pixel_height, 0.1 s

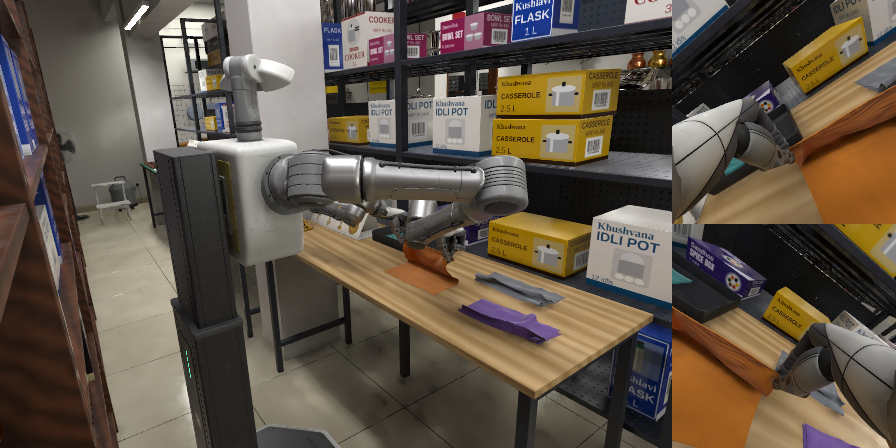R 334 494 1255, 15 98 15, 83 -21 53, 0, tips 17 40 135, 19 53 135, 7 48 68, -11 47 60. L 214 493 1446, 21 98 7, -82 21 -53, 0, tips 17 -43 135, 18 -54 135, 7 -49 68, -11 -47 60. Base. Camera 597, -2 28 96, 100 6 0

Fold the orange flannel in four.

R446261088504500494500t503528489i504476488m500500500r500500500 L399243089503500495500t503473489i505524488m500500500r500501500 B500500500
